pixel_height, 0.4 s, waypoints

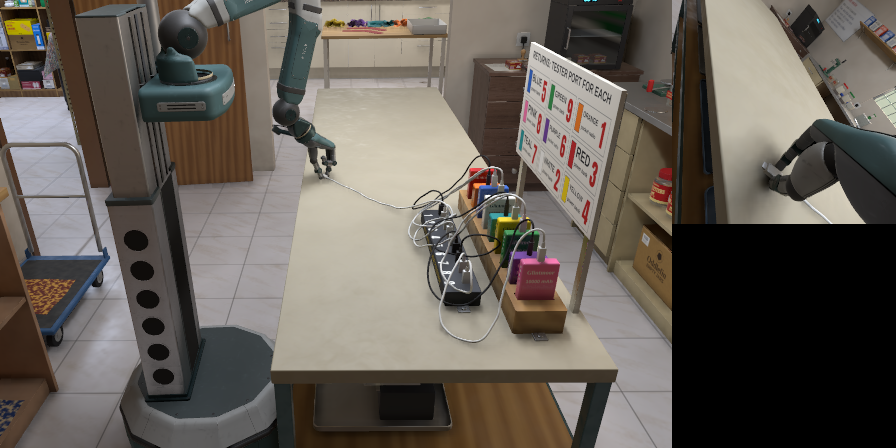R -43 624 1567, 8 99 -10, 81 -1 58, 2, tips 13 34 125, 16 56 125, 7 44 68. Base. Camera 639, -1 45 89, 100 1 0

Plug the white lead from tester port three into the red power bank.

R324174012524537511498t504508499i501494498m500500498 B500500500
